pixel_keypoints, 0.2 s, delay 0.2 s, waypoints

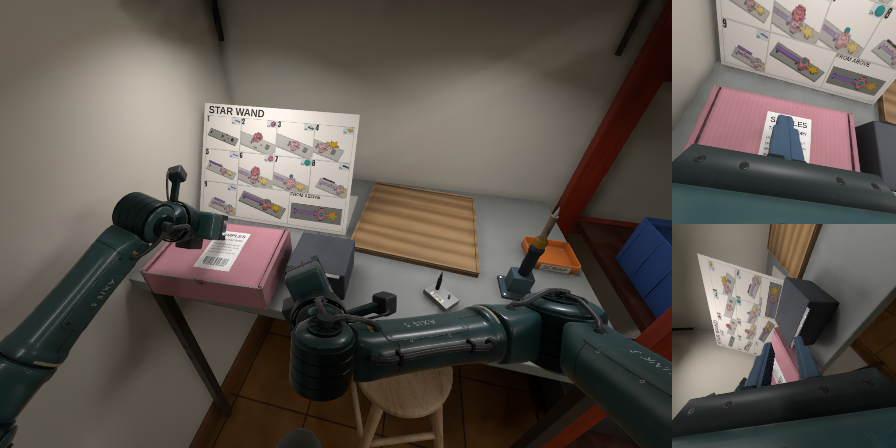R -34 84 499, -10 -22 97, 37 90 24, 29. L -248 7 644, 14 8 99, 98 12 -15, 0. Base. Head -6 38. Camera 1328, 0 -79 -62

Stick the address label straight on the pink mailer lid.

R481628501 L362510548399515539388513540 B500500500
